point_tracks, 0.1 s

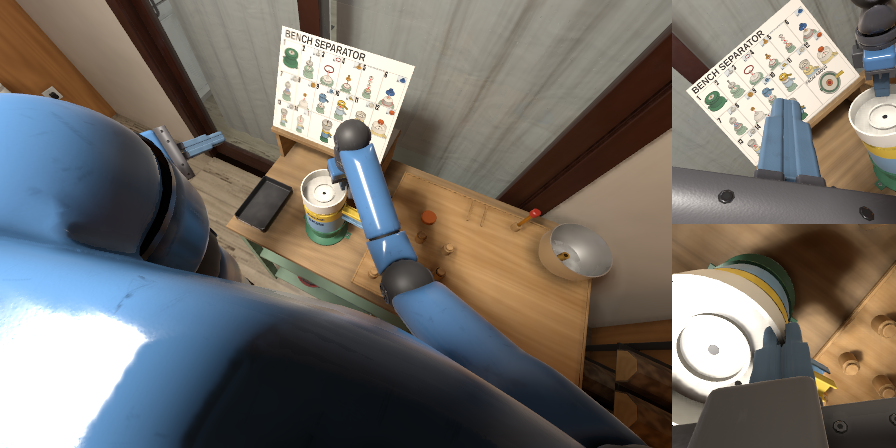R 25 -116 778, -4 29 95, 95 -27 13, 5. L -235 -167 527, 71 -51 48, 40 86 32, 0. Base. Camera 882, 0 -44 -90
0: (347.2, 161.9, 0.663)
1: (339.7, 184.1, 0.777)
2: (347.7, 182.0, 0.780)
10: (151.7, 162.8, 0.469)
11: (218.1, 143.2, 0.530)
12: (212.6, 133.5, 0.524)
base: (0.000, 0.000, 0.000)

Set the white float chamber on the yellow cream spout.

0: (347.6, 162.1, 0.666)
1: (340.4, 184.3, 0.779)
2: (346.9, 182.6, 0.782)
10: (151.6, 162.8, 0.469)
11: (217.9, 143.3, 0.530)
12: (212.4, 133.4, 0.524)
